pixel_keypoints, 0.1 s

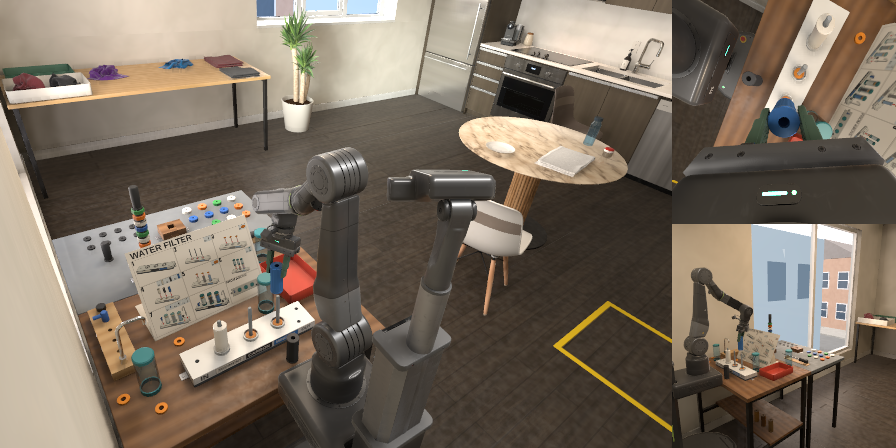R -181 143 1311, -18 93 33, -92 -28 28, 39. Base. Camera 1141, 8 -83 -56

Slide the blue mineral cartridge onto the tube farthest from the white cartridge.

R446519510449575512435568509 B500500500
